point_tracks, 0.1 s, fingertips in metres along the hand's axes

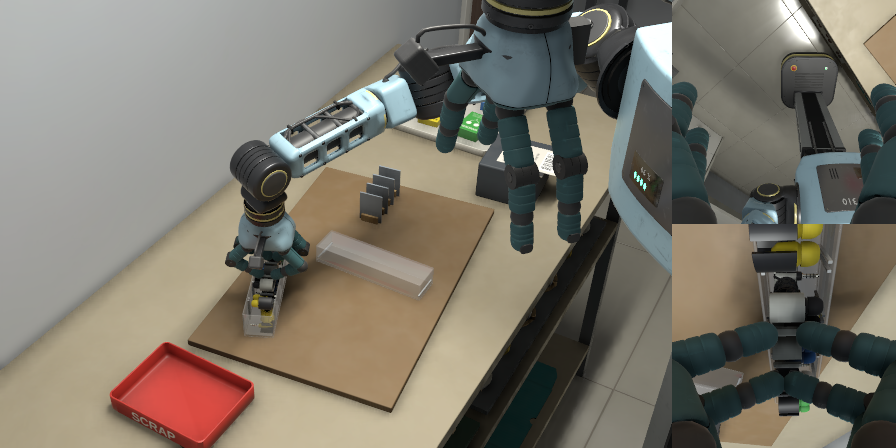R -102 75 1477, 2 68 73, -99 -8 10, 9, tips 19 -11 109, 19 15 109, -19 7 108, -19 -7 108. L 127 -35 706, 0 79 61, -32 -58 75, 112, tips 19 66 131, 19 -66 131, -19 -66 131, -19 66 131. Base. Camera 1040, 0 -79 -61
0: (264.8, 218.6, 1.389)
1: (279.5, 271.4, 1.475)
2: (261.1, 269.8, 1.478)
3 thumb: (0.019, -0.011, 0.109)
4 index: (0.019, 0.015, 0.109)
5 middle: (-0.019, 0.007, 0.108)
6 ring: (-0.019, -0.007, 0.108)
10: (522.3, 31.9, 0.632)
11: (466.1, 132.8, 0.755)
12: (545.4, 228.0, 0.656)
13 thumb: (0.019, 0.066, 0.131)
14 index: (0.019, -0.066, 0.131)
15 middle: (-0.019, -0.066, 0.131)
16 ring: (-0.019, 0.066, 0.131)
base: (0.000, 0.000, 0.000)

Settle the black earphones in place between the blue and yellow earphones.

0: (264.4, 218.3, 1.385)
1: (276.1, 270.9, 1.472)
2: (263.6, 270.0, 1.473)
3 thumb: (0.019, -0.009, 0.108)
4 index: (0.019, 0.012, 0.108)
5 middle: (-0.019, 0.006, 0.108)
10: (521.9, 31.9, 0.632)
11: (465.8, 132.7, 0.755)
12: (545.0, 227.9, 0.657)
